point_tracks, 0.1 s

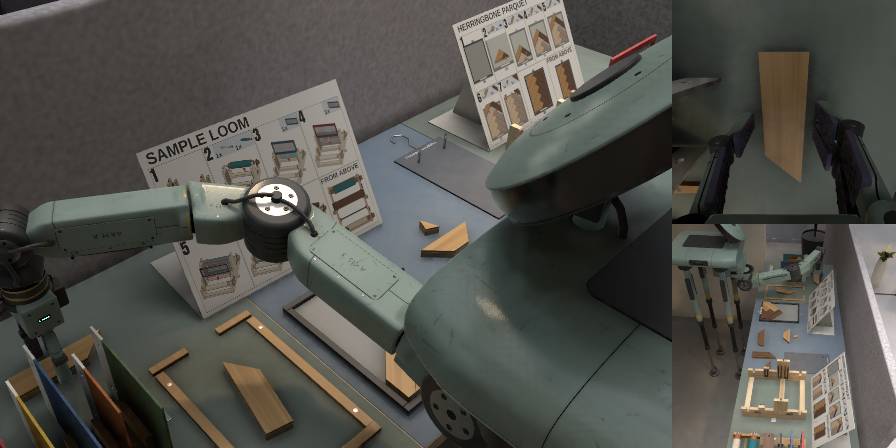R -442 210 1070, 0 79 61, -68 -45 58, 63. Base. Camera 1677, 0 -79 -62
0: (30.8, 302.5, 0.997)
1: (63.5, 373.0, 1.046)
2: (40.2, 343.1, 1.094)
base: (0.000, 0.000, 0.000)

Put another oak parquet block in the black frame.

0: (30.7, 302.5, 0.997)
1: (59.2, 367.6, 1.055)
2: (44.1, 348.3, 1.086)
